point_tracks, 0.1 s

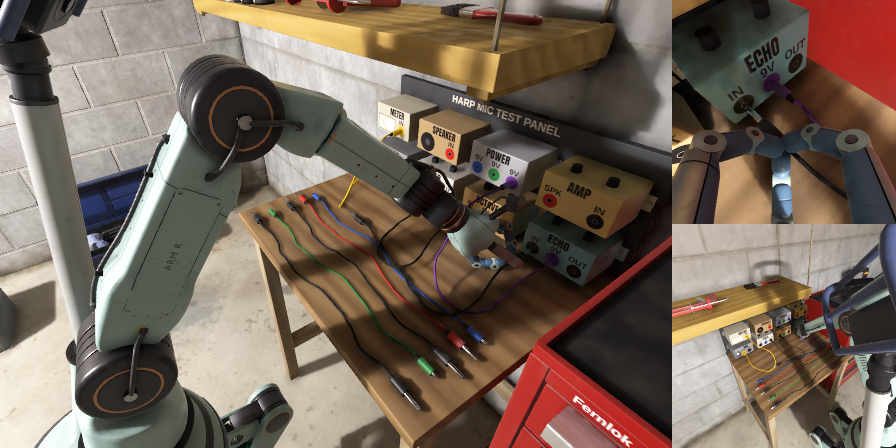R 340 72 711, 80 53 29, -45 84 -30, 2, tips 0 -9 130, 9 2 133, -8 2 133. Base. Camera 535, -6 -80 -60
0: (467.6, 227.7, 0.677)
1: (512.6, 255.4, 0.714)
2: (509.2, 265.2, 0.708)
3: (0.000, -0.009, 0.130)
4: (0.009, 0.002, 0.133)
5: (-0.008, 0.002, 0.133)
base: (0.000, 0.000, 0.000)

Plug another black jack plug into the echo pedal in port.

0: (470.9, 226.2, 0.680)
1: (515.4, 254.1, 0.717)
2: (512.3, 263.0, 0.711)
3: (0.000, -0.008, 0.129)
4: (-0.003, -0.001, 0.125)
5: (0.003, -0.002, 0.125)
